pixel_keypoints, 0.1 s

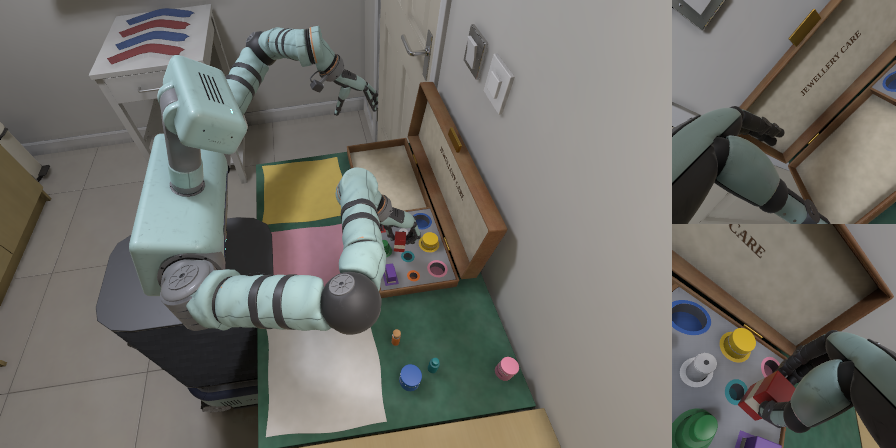R 155 32 917, 9 61 79, 99 6 -15, 21, tips 13 23 104, 17 57 105, 4 57 105. L 51 -300 998, 7 60 80, -99 15 -3, 81, tips 13 10 103, 18 -89 104, 3 -90 105. Base. Camera 883, -7 -60 -80

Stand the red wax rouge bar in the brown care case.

R556452526549502521560501525t501512497i500492498m499496499 L517265500500332500537324500
